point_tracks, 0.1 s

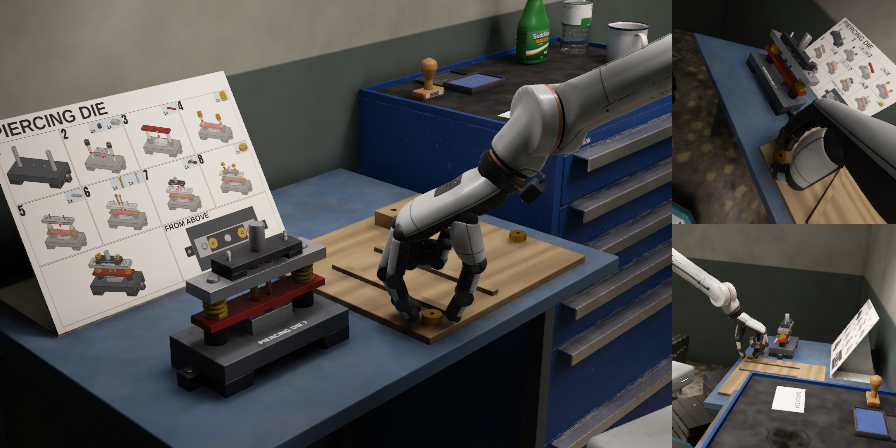R 129 110 1344, 1 93 37, -98 -6 17, 33, tips 22 40 176, 33 94 178, 9 94 178, -14 57 94, -30 56 84. Base. Camera 645, -1 -93 -38
0: (434.3, 221.7, 1.300)
1: (451.9, 306.8, 1.340)
2: (412.3, 304.0, 1.349)
3: (0.022, 0.040, 0.176)
4: (0.033, 0.094, 0.178)
5: (0.009, 0.094, 0.178)
6: (-0.014, 0.057, 0.094)
7: (-0.030, 0.056, 0.084)
base: (0.000, 0.000, 0.000)

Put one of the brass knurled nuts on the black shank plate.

0: (434.9, 223.1, 1.300)
1: (452.5, 308.1, 1.341)
2: (412.7, 305.2, 1.350)
3: (0.022, 0.039, 0.176)
6: (-0.014, 0.058, 0.094)
7: (-0.030, 0.056, 0.085)
